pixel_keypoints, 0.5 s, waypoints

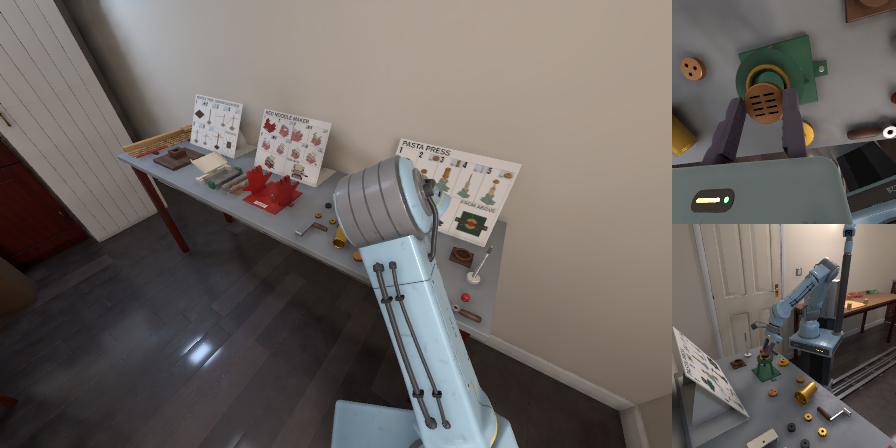R 270 30 750, 26 41 87, 83 37 -42, 38. Base. Camera 642, 0 -76 -65

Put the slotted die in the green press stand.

R588492527579512520594521526 B500500500
